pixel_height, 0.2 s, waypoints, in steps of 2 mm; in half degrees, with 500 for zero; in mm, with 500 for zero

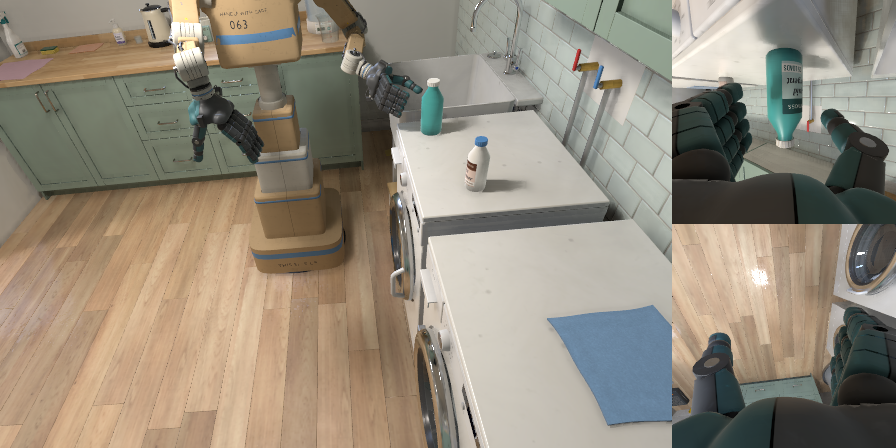R -394 631 1095, 8 100 0, 99 -8 -7, 156, tips 0 -96 181, 43 93 184, 14 93 184, -14 93 184, -43 93 184. L 207 706 1521, 77 37 -52, 56 0 83, 111, tips 0 70 180, 43 -67 184, 14 -67 184, -14 -67 184, -43 -67 184. Camera 1683, -6 66 75, 100 10 0

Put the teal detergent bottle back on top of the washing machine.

R226150526i500500500m500500500r500500500l500500500 L426106473500500500483t500490500i500507500m500507500r500507500l500507500
